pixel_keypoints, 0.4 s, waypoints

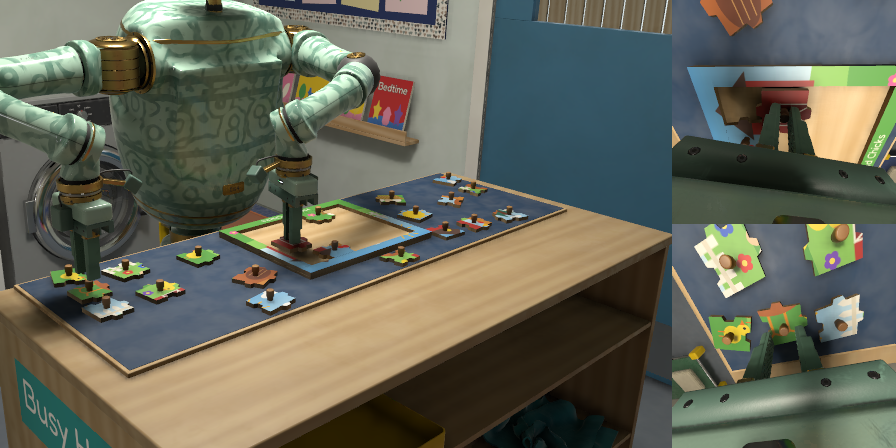R -403 73 1263, -3 94 33, 70 25 -66, 29. L -82 21 1455, -3 94 34, -50 -31 81, 12. Base. Camera 560, 3 -94 -34

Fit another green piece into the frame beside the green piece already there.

R247479506246577506261590506 L457428501454517498458522504 B500500500
